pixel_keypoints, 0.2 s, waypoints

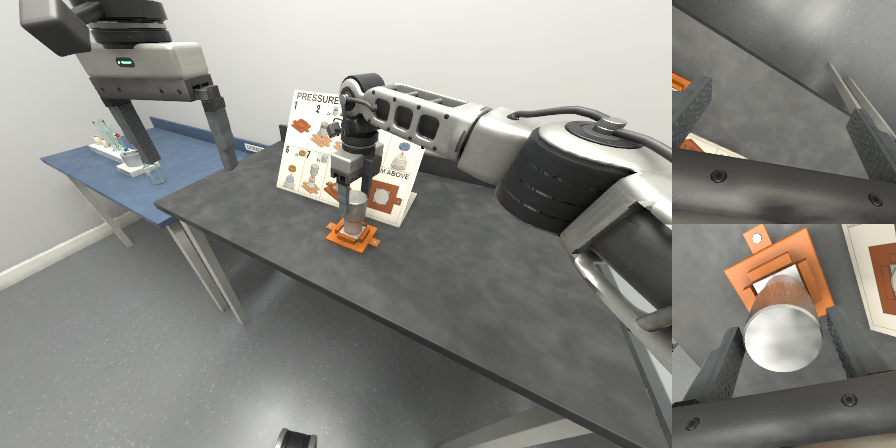R 43 -54 507, 0 76 65, 66 -49 57, 67. L -202 -92 306, 0 76 65, -99 -10 12, 110. Base. Camera 395, 0 -76 -65

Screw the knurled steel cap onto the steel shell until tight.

R521386500514480485521449514 B500500500
